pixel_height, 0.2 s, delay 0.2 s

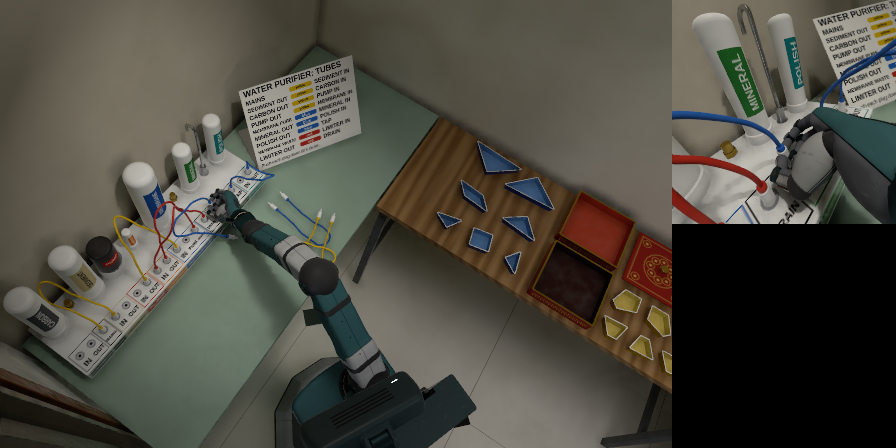R -246 1508 812, -82 56 13, 15 -1 99, 0, tips 17 35 106, 20 58 109, 6 32 87. Base. Camera 1580, 10 89 45, 99 -11 0

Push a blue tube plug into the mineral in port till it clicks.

R208204070t502514492i502484489m500505506 B500500500
